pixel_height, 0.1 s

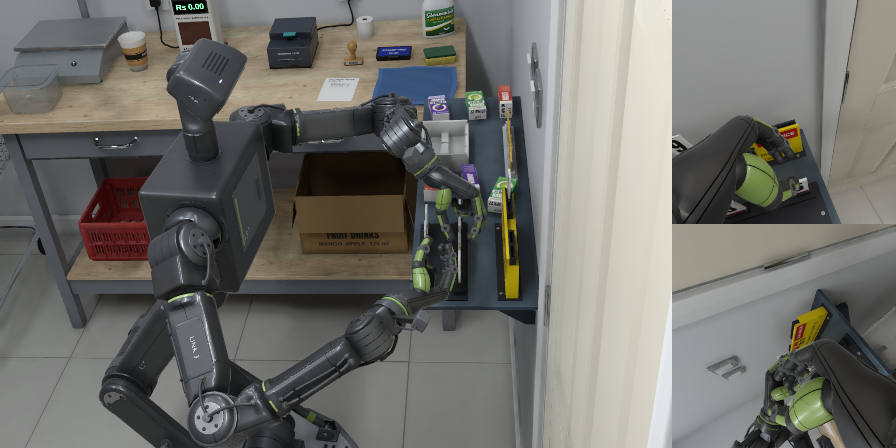R 83 980 1274, 24 -54 81, 69 68 25, 27, tips 15 26 125, 24 68 126, 7 67 126, -10 41 66, -21 39 59. L 141 1053 1407, -1 91 -42, -100 0 3, 22, tips 15 -28 124, 24 -65 125, 6 -65 125, -10 -40 66, -21 -40 59. Base. Camera 1188, -6 58 81, 100 10 0

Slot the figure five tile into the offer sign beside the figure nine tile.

R436246208500500500501t500500500i500500500m500500500r500500500l501500500 L459248100500500500501t500500500i500500500m500500500r500501500l500500500
